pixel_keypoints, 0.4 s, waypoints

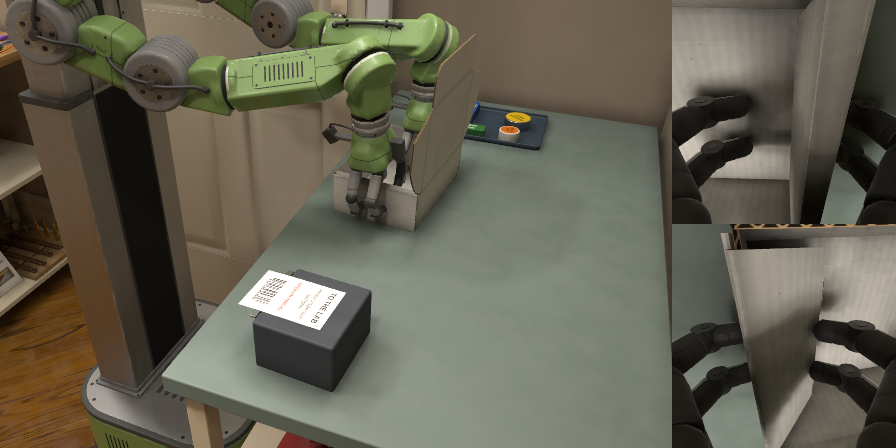R 76 -39 1088, 14 75 65, 46 -63 63, 44, tips 18 -31 130, 18 29 130, -18 28 129, -18 -30 130. L 167 -109 1245, 0 84 54, 47 -47 75, 49, tips 18 33 131, 18 -33 130, -18 -33 130, -18 32 131. Base. Camera 597, 0 -83 -55

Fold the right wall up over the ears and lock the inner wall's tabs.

R524380514543479500550465482t500514496i500484495m500484495r500519494 L585342505589413509574439503t500499500i500489506m500493504r500500500 B500500500
